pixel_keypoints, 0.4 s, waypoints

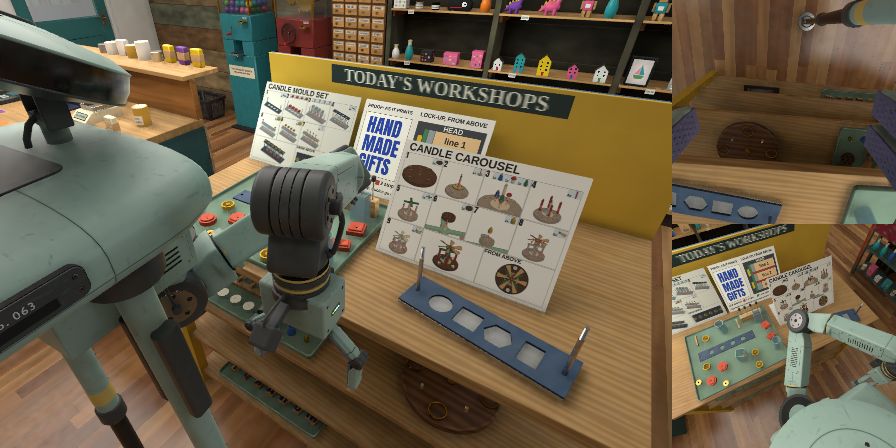R -36 183 516, 1 83 56, -88 -26 40, 120. Base. Camera 652, -2 -83 -56

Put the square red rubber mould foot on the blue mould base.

R466607500 B537447499
